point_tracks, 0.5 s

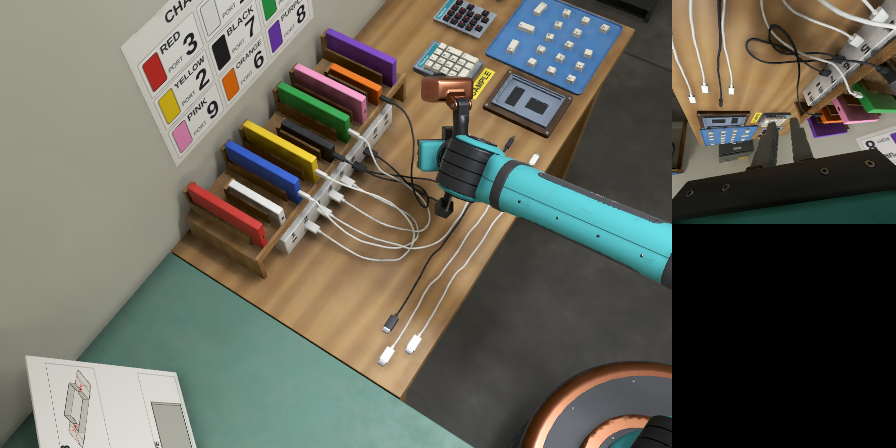R 187 -138 1255, -5 -25 97, -100 2 -4, 18. Camera 1199, -6 -48 -87
0: (454.6, 156.1, 1.139)
1: (451.1, 144.8, 1.256)
2: (429.8, 145.2, 1.254)

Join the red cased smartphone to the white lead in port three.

0: (462.4, 151.7, 1.181)
1: (478.6, 136.2, 1.286)
2: (458.3, 130.4, 1.291)
